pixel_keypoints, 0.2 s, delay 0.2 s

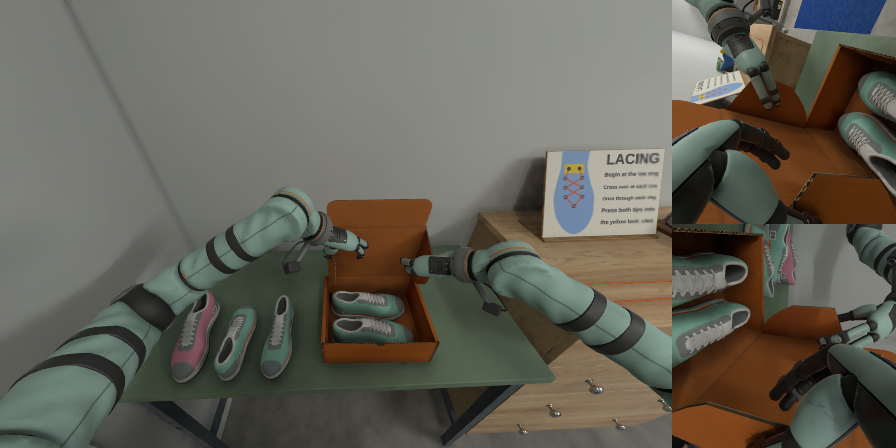R 188 96 533, 1 8 100, -100 -3 1, 36, tips 12 4 104, 18 53 105, 3 53 105. L 18 73 524, 1 47 88, -100 5 -2, 59, tips 13 -4 105, 18 -75 105, 3 -75 106. Base. Camera 1403, -1 -81 -58

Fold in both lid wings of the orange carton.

R602569501588559501569558500t500501500i500491500m500491500 L508511501494546502520543501t502496500i500500500m500500500 B500500500
